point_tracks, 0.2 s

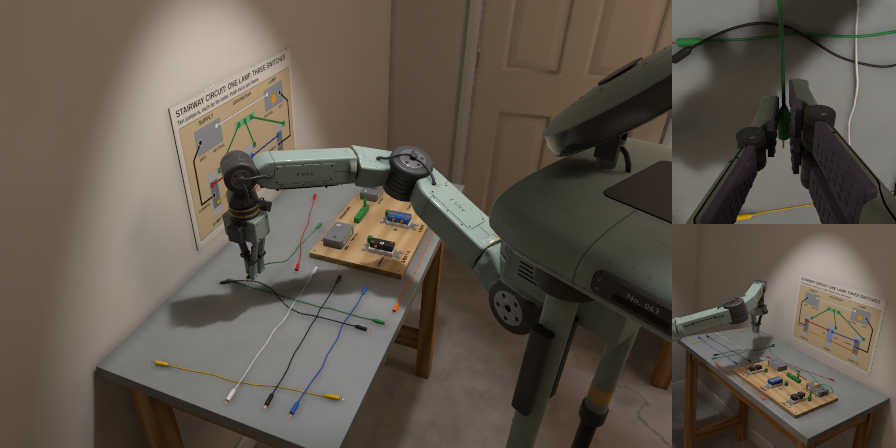R -188 99 1187, 3 83 56, 89 24 -40, 7. Base. Camera 823, -2 -84 -54
0: (245.5, 222.6, 1.120)
1: (247.3, 264.9, 1.192)
2: (257.1, 268.1, 1.181)
base: (0.000, 0.000, 0.000)

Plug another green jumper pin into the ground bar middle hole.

0: (247.7, 196.7, 1.109)
1: (249.2, 242.3, 1.177)
2: (257.0, 244.2, 1.170)
